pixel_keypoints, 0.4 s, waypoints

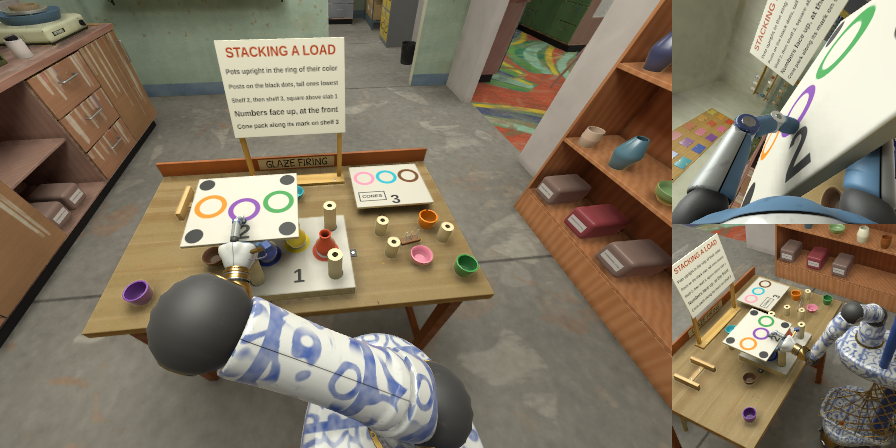R -246 -22 686, -9 -87 48, -3 48 88, 72, tips 0 11 130, 49 34 148, -51 34 146. Base. Head -6 49. Camera 738, 0 -66 -75

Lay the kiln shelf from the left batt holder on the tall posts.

R402550499401473502410497493t500519469i497480501m505480501 B476422499
